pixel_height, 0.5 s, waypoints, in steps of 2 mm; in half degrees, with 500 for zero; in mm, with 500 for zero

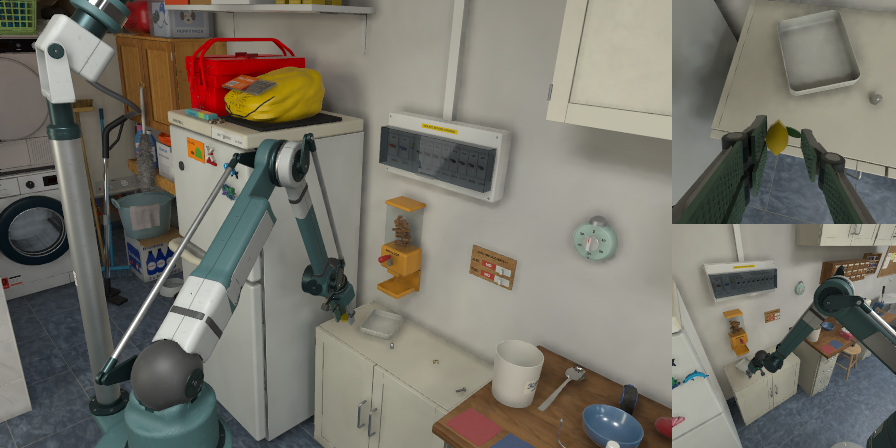R 68 1100 1776, 20 89 40, 79 9 -60, 43. Camera 1845, 1 37 93, 100 -3 0

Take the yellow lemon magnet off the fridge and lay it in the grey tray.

R377316352501502501494
